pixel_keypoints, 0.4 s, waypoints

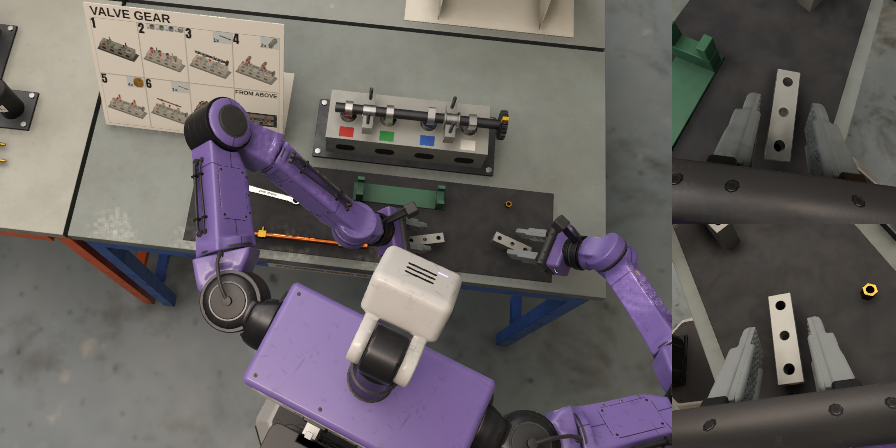R 395 44 1463, -66 -10 75, 44 -85 28, 41. L 184 30 1467, 72 13 69, 12 94 -31, 41. Base. Camera 1448, 0 -31 -95

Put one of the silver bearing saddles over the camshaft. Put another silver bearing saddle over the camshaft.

R729541507674545507683516505 L547511506584537507581505505
